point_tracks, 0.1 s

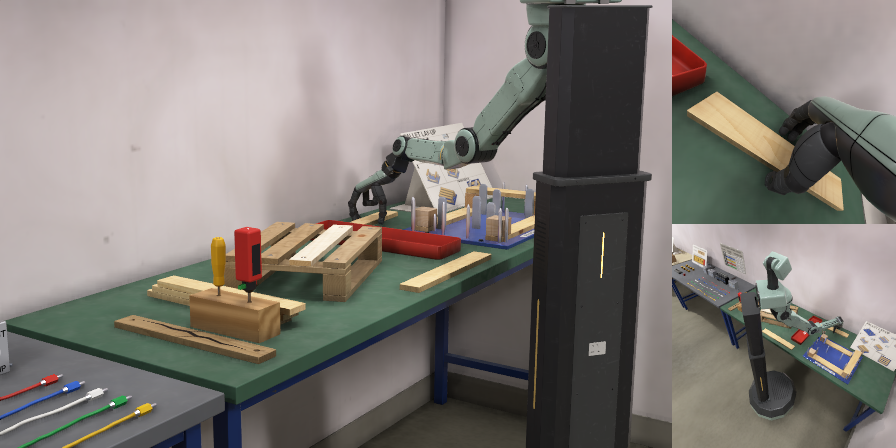R 105 -21 3098, 0 98 22, -86 -11 50, 70, tips 20 12 149, 31 101 150, 8 101 150, -13 49 80. Base. Camera 1496, 0 -98 -21
0: (367.7, 179.9, 3.072)
1: (379.9, 218.1, 3.075)
2: (355.4, 215.1, 3.120)
3: (0.020, 0.012, 0.149)
4: (0.031, 0.101, 0.150)
5: (0.008, 0.101, 0.150)
6: (-0.013, 0.049, 0.080)
base: (0.000, 0.000, 0.000)

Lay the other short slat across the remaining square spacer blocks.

0: (367.7, 180.2, 3.072)
1: (378.9, 218.3, 3.077)
2: (356.5, 215.7, 3.119)
3: (0.020, 0.017, 0.149)
4: (0.031, 0.097, 0.150)
5: (0.008, 0.096, 0.150)
6: (-0.013, 0.049, 0.079)
